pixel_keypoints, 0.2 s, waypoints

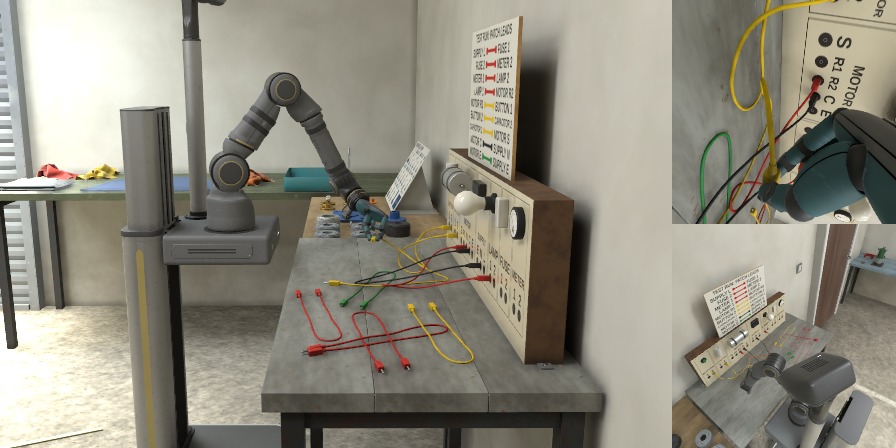R 102 36 1814, -12 77 -62, 99 3 -16, 0, tips 13 30 104, 14 49 105, 4 34 54. Base. Camera 499, 0 -98 -21

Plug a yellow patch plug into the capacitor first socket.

R537461510543511509550511514t503517494i503484493m500500500 B500500500
